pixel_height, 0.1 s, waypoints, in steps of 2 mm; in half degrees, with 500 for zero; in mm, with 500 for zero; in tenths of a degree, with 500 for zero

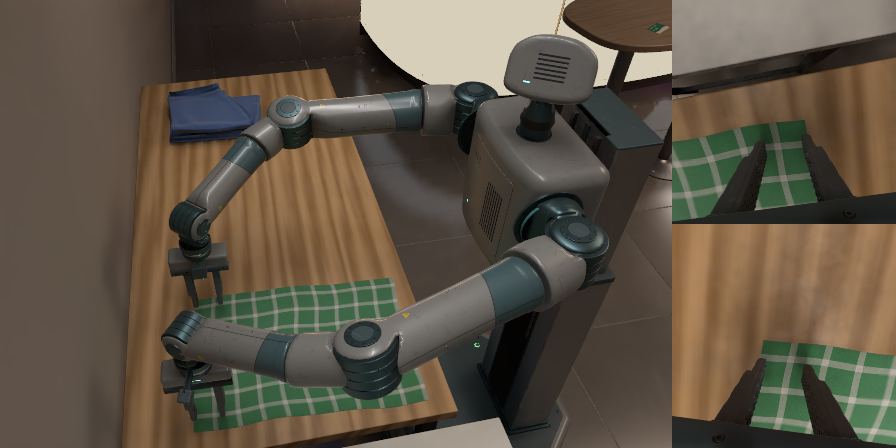R -305 1137 944, 0 100 0, 99 0 17, 47. L -259 1138 648, 0 100 0, -99 0 -16, 47. Base. Camera 1972, 0 68 73, 100 0 0

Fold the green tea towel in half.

R207304407500500500500 L208415407500501500500 B500500500
